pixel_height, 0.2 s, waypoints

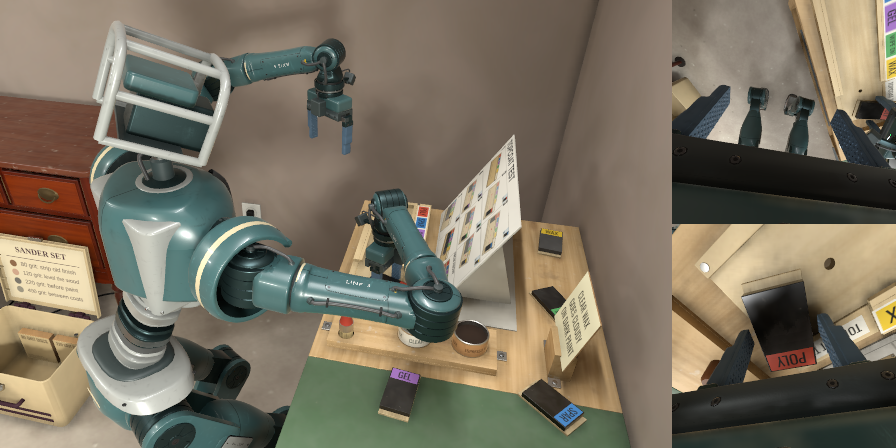R 121 809 958, 3 100 -1, 59 -1 80, 70. L -12 581 1221, 0 100 0, 67 0 -74, 110. Base. Camera 845, 0 56 83, 100 -1 0

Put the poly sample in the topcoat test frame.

R386283033500500500464 L328140263 B500500500
